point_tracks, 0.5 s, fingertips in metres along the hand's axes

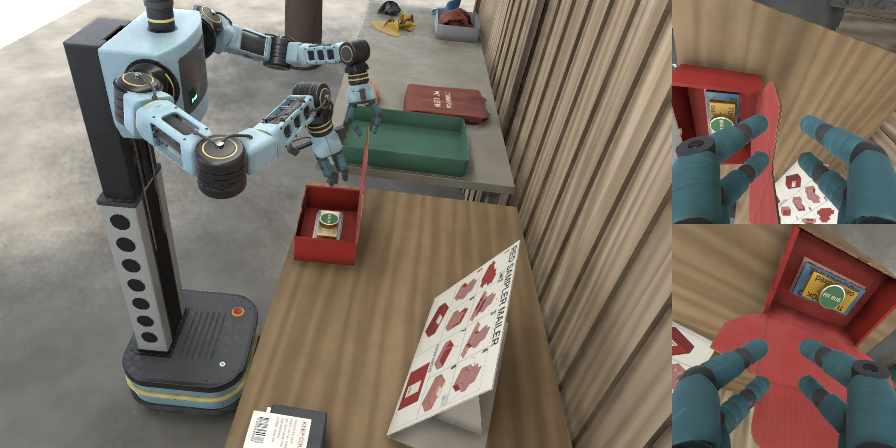R -3 -125 1289, 23 70 67, -32 -60 74, 25, tips 19 -21 131, 19 21 131, -19 21 131, -19 -21 131. L 89 -281 1528, 16 92 36, 98 -19 4, 26, tips 19 21 131, 19 -21 131, -19 -21 131, -19 21 131. Base. Camera 1770, 6 -78 -62
0: (322.0, 134.0, 1.209)
1: (336.9, 178.0, 1.273)
2: (331.2, 168.6, 1.306)
3 thumb: (0.019, -0.021, 0.131)
4 index: (0.019, 0.021, 0.131)
5 middle: (-0.019, 0.021, 0.131)
6 ring: (-0.019, -0.021, 0.131)
10: (358.9, 87.3, 1.484)
11: (372.4, 126.9, 1.528)
12: (357.3, 129.7, 1.527)
13 thumb: (0.019, 0.021, 0.131)
14 index: (0.019, -0.021, 0.131)
15 middle: (-0.019, -0.021, 0.131)
16 ring: (-0.019, 0.021, 0.131)
base: (0.000, 0.000, 0.000)

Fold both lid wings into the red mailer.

0: (339.0, 149.2, 1.137)
1: (358.4, 188.4, 1.216)
2: (342.8, 183.4, 1.238)
10: (359.0, 87.3, 1.484)
11: (372.4, 126.9, 1.528)
12: (357.3, 129.7, 1.526)
16 ring: (-0.019, 0.022, 0.131)
